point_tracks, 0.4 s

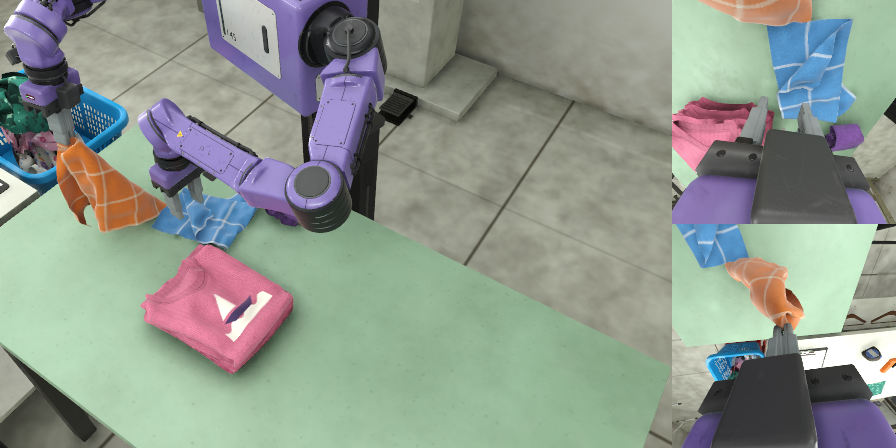R -504 -163 1154, -8 74 67, -39 60 -70, 2. L -303 -41 1263, 0 65 76, 61 -60 51, 45. Base. Camera 1835, 0 -65 -76
0: (48.1, 77.1, 1.073)
1: (67.5, 132.0, 1.162)
2: (59.1, 137.9, 1.146)
10: (174.1, 160.2, 1.171)
11: (197.4, 193.7, 1.279)
12: (174.0, 212.4, 1.246)
base: (0.000, 0.000, 0.000)

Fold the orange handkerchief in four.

0: (51.9, 90.0, 1.065)
1: (65.8, 147.2, 1.146)
2: (58.6, 152.3, 1.131)
10: (175.1, 159.9, 1.172)
11: (198.4, 193.4, 1.280)
12: (175.0, 212.1, 1.247)
